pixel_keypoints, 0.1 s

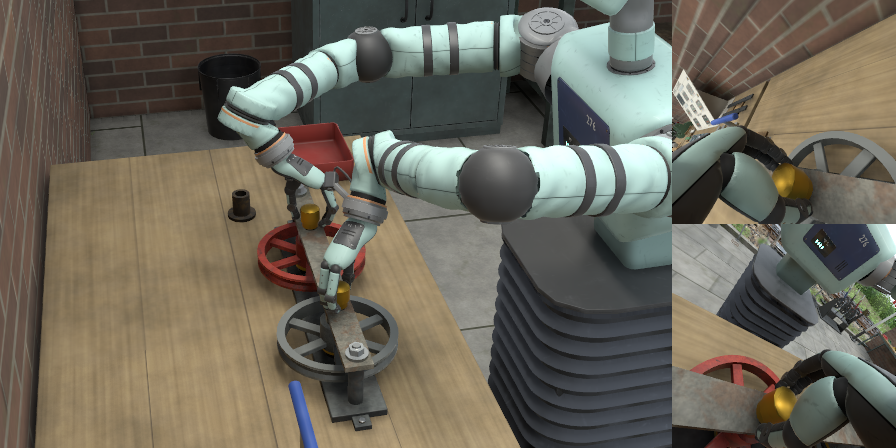R -42 -14 1621, 0 85 53, 95 17 -26, 35, tips 13 15 105, 18 63 106, 3 63 105. L 4 102 1438, -1 84 54, 46 -47 75, 35, tips 13 -16 105, 18 -63 106, 4 -64 106. Base. Camera 970, 0 -85 -53

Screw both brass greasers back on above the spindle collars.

R473389500460483499486489501t500505500i499494500m500495500 L503500501509591498494616503t500495500i500506500m500506500 B500500500
